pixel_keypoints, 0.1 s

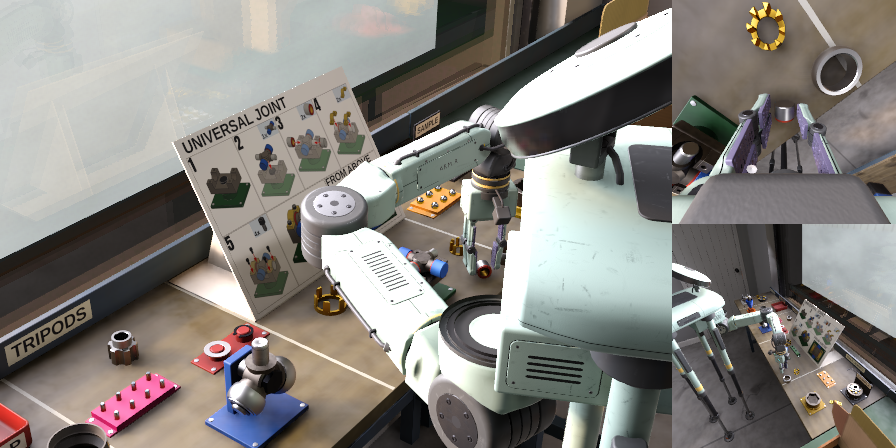R 258 61 1619, 0 87 49, 99 -7 13, 34. Base. Camera 876, 0 -87 -49

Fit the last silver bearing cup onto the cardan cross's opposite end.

R651460500633552501657549500 B500500500
